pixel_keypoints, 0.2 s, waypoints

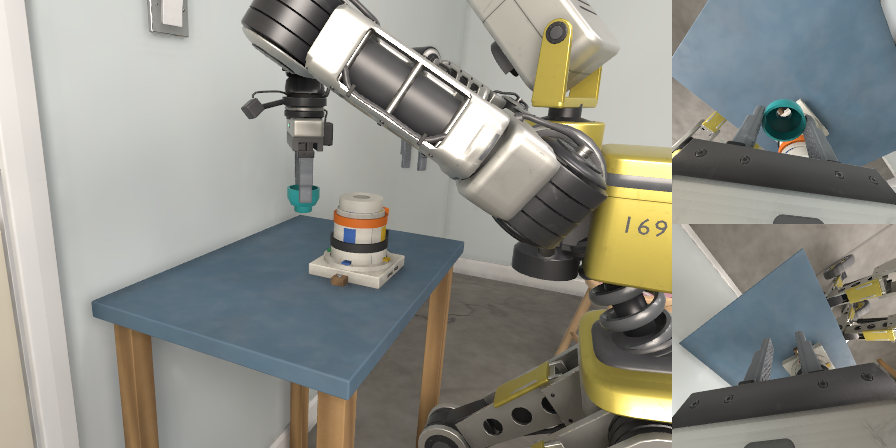R 169 -131 1059, -4 96 26, 70 21 -69, 32. L -54 -54 809, -3 96 27, -17 -27 95, 54. Base. Camera 333, 4 -96 -27

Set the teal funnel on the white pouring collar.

R581324500 L494317533489419528495429536 B500500500
